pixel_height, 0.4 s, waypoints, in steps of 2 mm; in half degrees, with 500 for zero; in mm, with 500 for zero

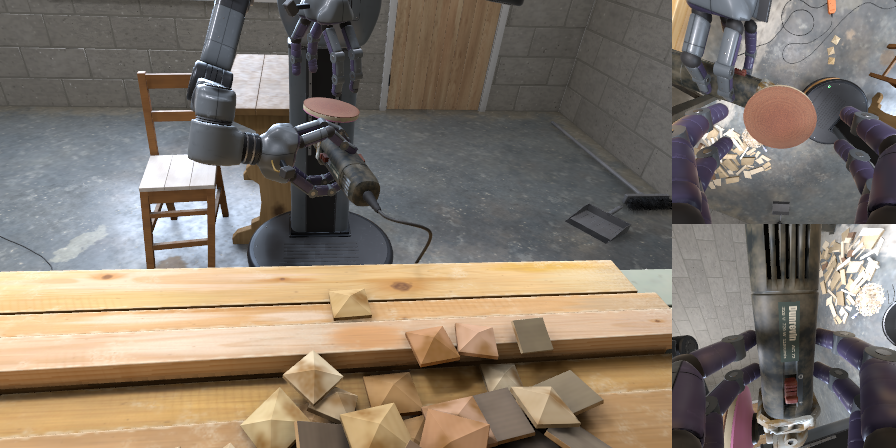R 28 446 866, 91 26 32, -25 96 -9, 58, tips 22 -37 175, 22 41 175, -22 41 175, -22 -37 175. L -12 308 984, 0 100 0, -59 0 80, 127, tips 22 73 176, 22 -73 176, -22 -73 176, -22 73 176. Camera 1420, 2 57 82, 100 -4 0

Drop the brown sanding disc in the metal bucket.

R341158489503500496485t500523492i500461487m500459487r500536487 L325077554500501500499t500500500i500500500m500500500r500500500
